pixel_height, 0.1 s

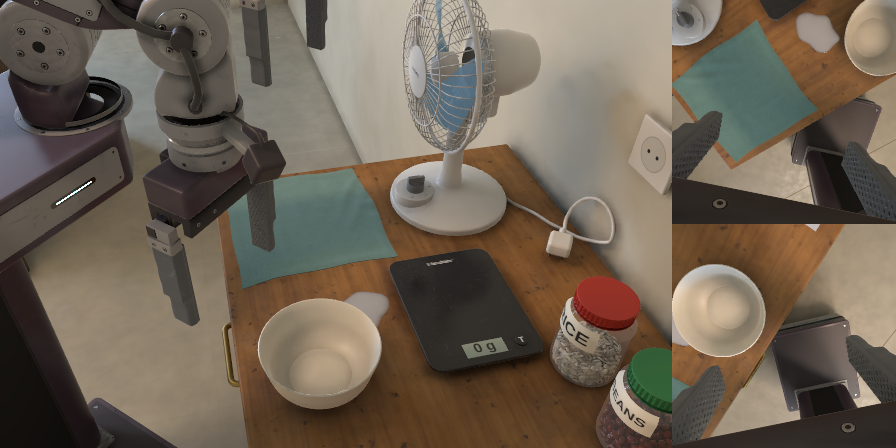R -111 442 447, 0 100 0, -53 0 -85, 110. L -59 349 742, 0 100 0, -53 0 -85, 110. Camera 711, 0 65 76, 100 0 0

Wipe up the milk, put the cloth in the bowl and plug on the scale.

R226271270 L289055362
